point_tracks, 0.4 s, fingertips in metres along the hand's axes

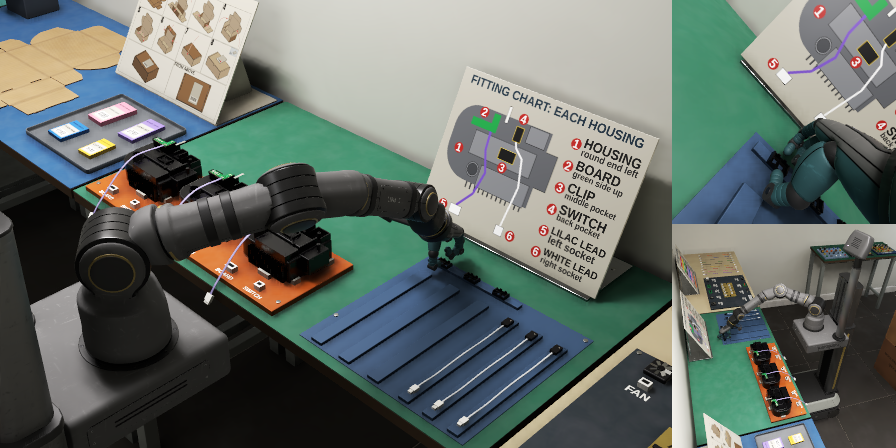R 202 74 1839, 1 84 54, 72 -39 58, 13, tips 14 21 90, 14 58 92, 5 36 62. Base. Camera 1079, -1 -84 -55
0: (447.3, 208.1, 1.774)
1: (438.2, 266.7, 1.830)
2: (450.0, 259.3, 1.849)
3 thumb: (0.014, 0.021, 0.090)
4 index: (0.014, 0.058, 0.092)
5 middle: (0.005, 0.036, 0.062)
base: (0.000, 0.000, 0.000)

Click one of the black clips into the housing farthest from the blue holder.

0: (447.2, 208.5, 1.775)
1: (439.4, 266.3, 1.832)
2: (448.7, 260.4, 1.848)
3 thumb: (0.014, 0.026, 0.090)
4 index: (0.014, 0.053, 0.092)
5 middle: (0.005, 0.036, 0.061)
